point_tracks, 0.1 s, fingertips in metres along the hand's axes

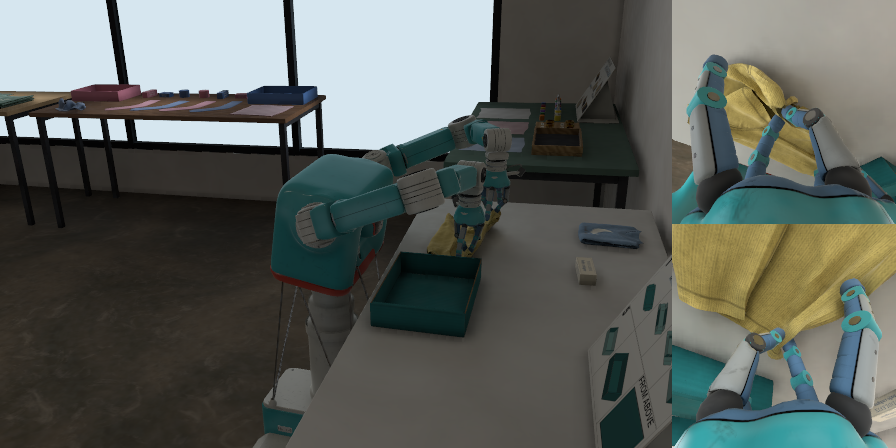R 369 65 1881, 4 94 35, 86 15 -50, 0, tips 0 -8 125, 76 0 122, 0 5 127, -75 0 122. L 474 -44 2028, 4 93 36, 90 13 -42, 0, tips 0 6 124, 76 0 122, 0 -7 123, -82 0 119. Base. Camera 781, -4 -93 -35
0: (468.7, 205.7, 1.839)
1: (464.1, 245.9, 1.886)
2: (470.9, 247.1, 1.876)
3 thumb: (0.000, -0.008, 0.125)
4 index: (0.076, 0.000, 0.122)
5 middle: (0.000, 0.005, 0.127)
6 ring: (-0.075, 0.000, 0.122)
10: (494.8, 170.1, 1.985)
11: (496.2, 208.8, 2.024)
12: (489.6, 208.1, 2.033)
13 thumb: (0.000, 0.006, 0.124)
14 index: (0.076, 0.000, 0.122)
15 middle: (0.000, -0.007, 0.123)
16 ring: (-0.082, 0.000, 0.119)
base: (0.000, 0.000, 0.000)

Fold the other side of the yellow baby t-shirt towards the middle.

0: (466.7, 204.9, 1.842)
1: (462.1, 245.0, 1.888)
2: (468.9, 246.2, 1.878)
3 thumb: (0.000, 0.019, 0.106)
5 middle: (0.000, -0.034, 0.097)
10: (489.8, 168.6, 1.990)
11: (491.3, 207.3, 2.029)
12: (484.5, 206.5, 2.038)
13 thumb: (0.000, -0.018, 0.106)
14 index: (0.076, 0.000, 0.121)
15 middle: (0.000, 0.024, 0.098)
16 ring: (-0.085, 0.000, 0.117)
